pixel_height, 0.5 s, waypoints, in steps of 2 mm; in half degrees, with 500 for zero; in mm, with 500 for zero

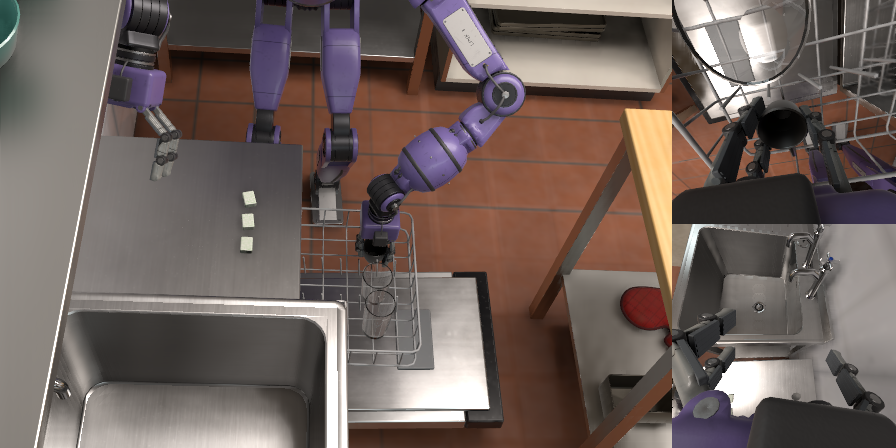R -259 1128 842, -14 71 -69, -98 0 20, 128. L 240 1843 1161, 0 100 0, -100 0 -1, 52. Camera 2314, 7 83 56, 100 -8 0

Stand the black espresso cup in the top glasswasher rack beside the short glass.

R116168593 L372250235500500500526
